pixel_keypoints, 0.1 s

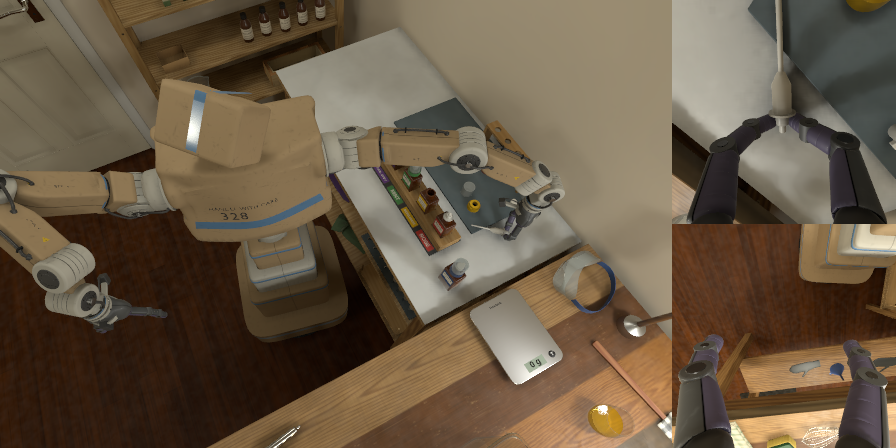R -511 245 953, 1 43 90, 97 -23 10, 126, tips 0 -74 146, 0 74 147. L 553 24 1226, -10 53 84, 28 -80 53, 11, tips 0 12 146, 0 -15 146. Base. Camera 1145, -1 -43 -90

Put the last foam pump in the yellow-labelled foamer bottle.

R271628500 L690475490671503489670510493t500490495i500515493 B500500500
